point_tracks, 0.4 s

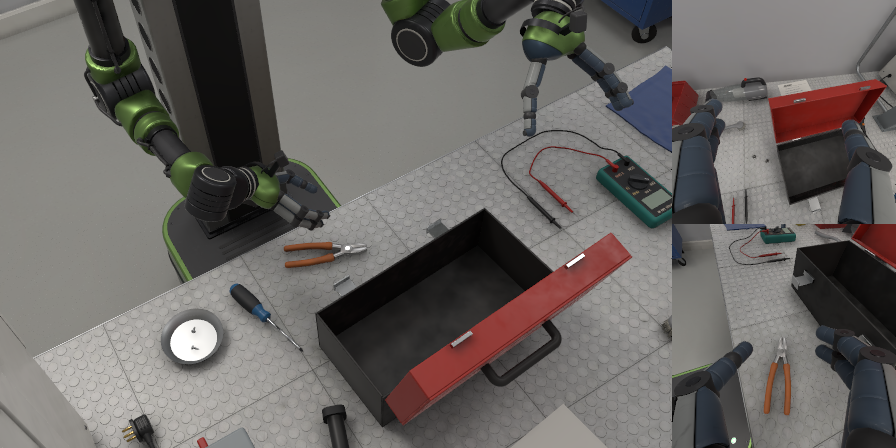R -41 -40 1392, 83 26 49, 21 67 -71, 70, tips 0 -44 146, 12 43 147, -12 43 147. L 351 -163 1071, 29 96 -2, -95 29 -12, 126, tips 0 75 145, 12 -74 147, -12 -74 147. Camera 1251, -4 -60 -80
0: (257.8, 183.8, 1.333)
1: (309.1, 187.1, 1.424)
2: (318.0, 217.7, 1.360)
3: (0.000, -0.044, 0.146)
4: (0.012, 0.043, 0.147)
5: (-0.012, 0.043, 0.147)
10: (550.3, 33.7, 1.074)
11: (528.8, 125.0, 1.062)
12: (619.6, 98.4, 1.080)
13: (0.000, 0.075, 0.145)
14: (0.012, -0.074, 0.147)
15: (-0.012, -0.074, 0.147)

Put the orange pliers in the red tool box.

0: (261.0, 199.4, 1.368)
1: (310.9, 201.8, 1.459)
2: (319.6, 232.3, 1.395)
3: (0.000, -0.044, 0.145)
4: (0.012, 0.043, 0.146)
5: (-0.012, 0.043, 0.146)
10: (550.3, 33.8, 1.074)
11: (528.7, 125.0, 1.062)
12: (619.6, 98.4, 1.080)
